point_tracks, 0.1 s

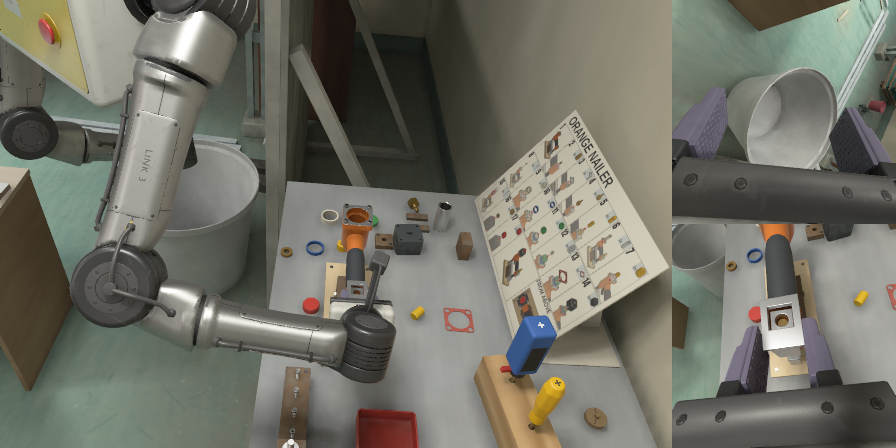R 36 131 921, -2 -20 98, 100 7 4, 33. L -486 -115 1412, -70 33 63, -27 -94 19, 94. Base. Camera 891, 8 -74 -67
0: (361.6, 330.8, 0.803)
1: (340.5, 301.3, 0.920)
2: (372.6, 303.3, 0.922)
10: (167.1, 158.5, 1.336)
11: (138.4, 156.8, 1.423)
12: (147.4, 198.6, 1.401)
base: (0.000, 0.000, 0.000)

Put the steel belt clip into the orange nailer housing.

0: (361.0, 332.8, 0.806)
1: (350.3, 303.5, 0.923)
2: (362.3, 304.2, 0.924)
10: (167.1, 158.4, 1.336)
11: (138.4, 156.7, 1.423)
12: (147.4, 198.6, 1.401)
